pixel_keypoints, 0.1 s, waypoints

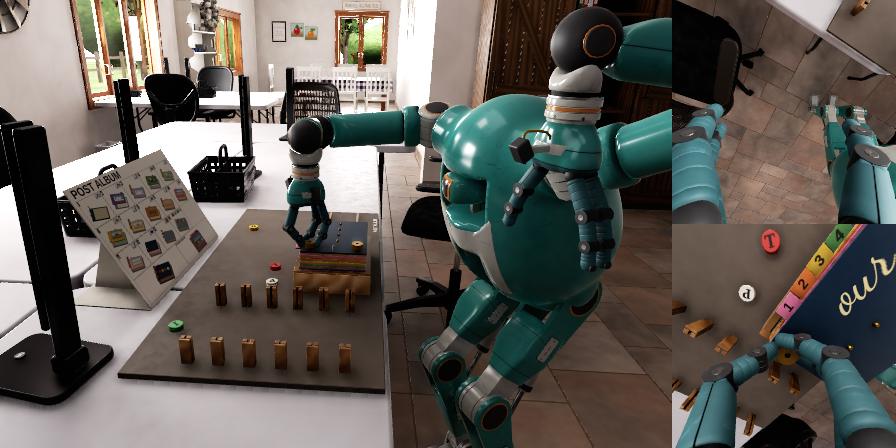R -67 37 1042, -1 93 36, 80 -20 56, 6, tips 0 -14 143, 12 -1 142, -12 20 146. L 278 14 599, -1 94 35, -35 -34 88, 126, tips 0 75 145, 12 -74 147, -12 -74 147. Base. Camera 1275, 1 -94 -35

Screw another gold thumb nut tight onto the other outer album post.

R469447500466525502474521498t500527484i500501500m500465483 L728379500673489500757549501 B500500500
